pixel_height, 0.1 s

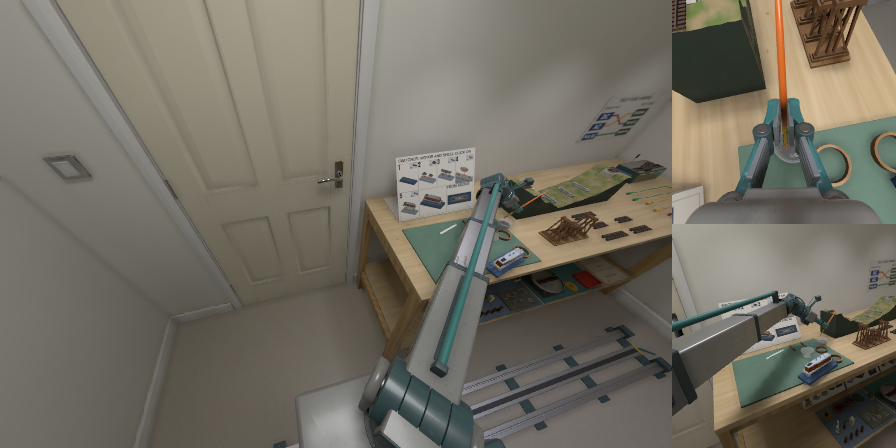R 804 644 762, 79 61 6, 7 1 -100, 6. Base. Camera 756, 0 70 72, 100 0 0

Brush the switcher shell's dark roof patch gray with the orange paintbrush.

R520208112500499489494 B500500500
